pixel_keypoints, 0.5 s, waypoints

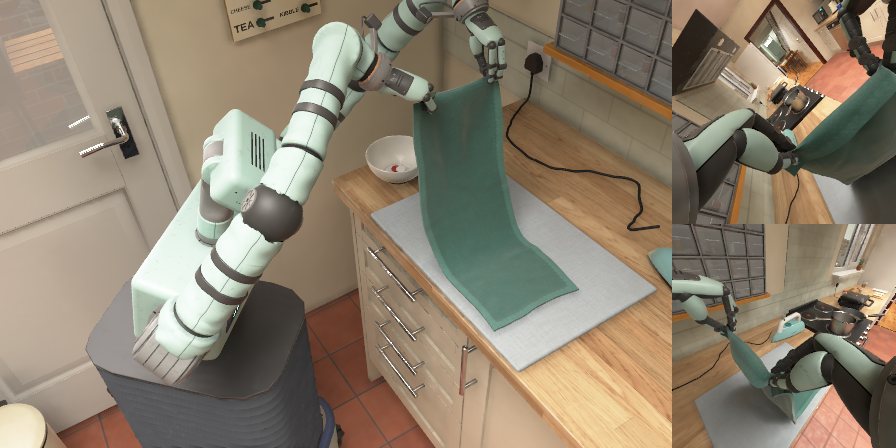R 160 -217 1107, 41 20 89, 79 41 -46, 0, tips 14 32 106, 19 44 106, 2 43 104. L 286 -272 1150, 22 85 48, -44 -35 83, 0, tips 13 -31 104, 18 -43 106, 6 -42 105. Camera 960, -10 -73 -68

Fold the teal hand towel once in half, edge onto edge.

R566275500582314500592319500t502532484i497480490m501492495 L645182500648278500655281500t504472487i498519490m498509495
